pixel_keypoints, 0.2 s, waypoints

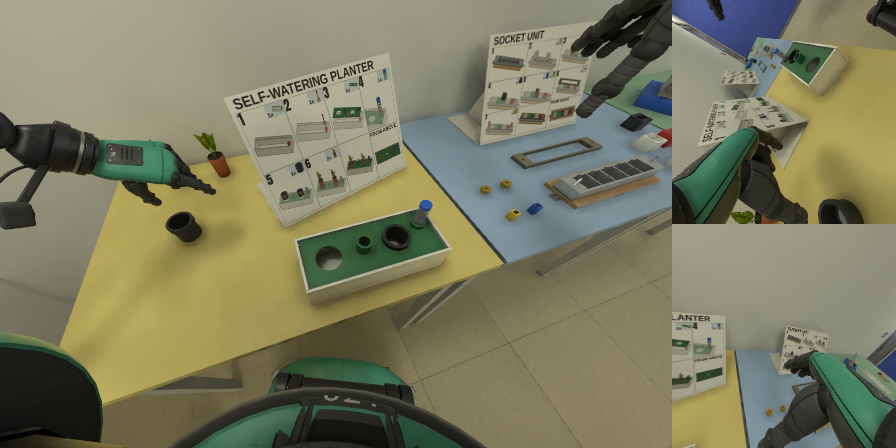R 306 -185 272, -14 30 94, 35 -88 33, 96, tips 15 -12 123, 21 106 124, 4 106 125, -13 107 122, -28 104 102. L -299 -56 438, -7 31 95, -96 23 -14, 60, tips 15 4 124, 15 -98 125, 6 -44 74, -10 -40 66, -21 -39 60. Base. Head 5 46. Camera 469, -1 -59 -81

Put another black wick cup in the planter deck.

R902093502t500500500 L292424586316477561357462566t500500500i500500500m500500500r500500500l499500500
